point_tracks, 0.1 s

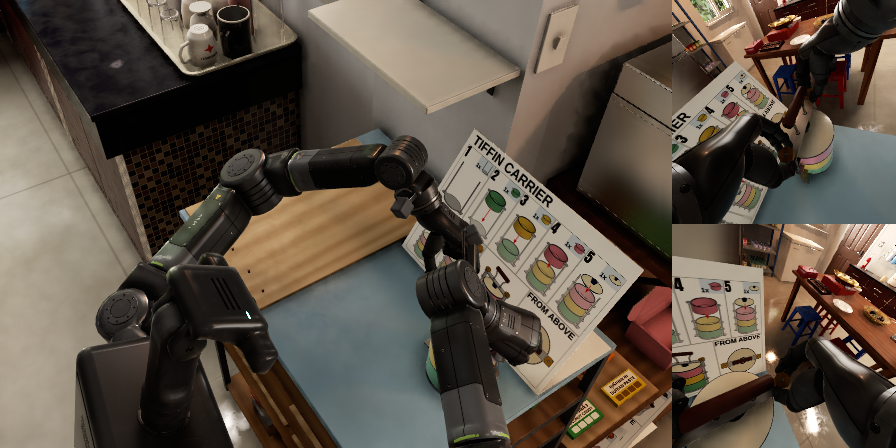R 269 183 1057, 6 45 89, 97 18 -16, 18, tips 14 29 124, 24 61 125, 6 64 126, -10 41 57, -22 41 52. L 186 96 1139, -8 86 51, -97 -19 15, 18, tips 17 -31 124, 24 -63 125, 6 -65 125, -10 -41 57, -21 -41 52. Base. Camera 1088, 1 -69 -73
0: (518.8, 313.6, 0.949)
1: (492.7, 335.8, 1.060)
2: (517.0, 340.7, 1.054)
3: (0.014, 0.029, 0.124)
4: (0.024, 0.061, 0.125)
5: (0.006, 0.064, 0.126)
6: (-0.010, 0.041, 0.057)
7: (-0.022, 0.041, 0.052)
10: (456.5, 218.5, 1.078)
11: (433.0, 276.9, 1.142)
12: (455.3, 281.3, 1.136)
13: (0.017, -0.031, 0.124)
14: (0.024, -0.063, 0.125)
15: (0.006, -0.065, 0.125)
16: (-0.010, -0.041, 0.057)
17: (-0.021, -0.041, 0.052)
base: (0.000, 0.000, 0.000)

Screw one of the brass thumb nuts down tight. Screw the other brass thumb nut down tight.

0: (513.1, 310.3, 0.952)
1: (497.6, 334.6, 1.061)
2: (511.9, 340.3, 1.053)
3: (0.016, 0.046, 0.120)
4: (0.022, 0.055, 0.123)
5: (0.006, 0.055, 0.123)
6: (-0.010, 0.042, 0.056)
7: (-0.021, 0.041, 0.052)
10: (461.3, 218.8, 1.078)
11: (438.5, 276.1, 1.143)
12: (451.1, 280.9, 1.136)
13: (0.016, -0.045, 0.119)
14: (0.023, -0.055, 0.123)
15: (0.006, -0.058, 0.122)
16: (-0.010, -0.042, 0.056)
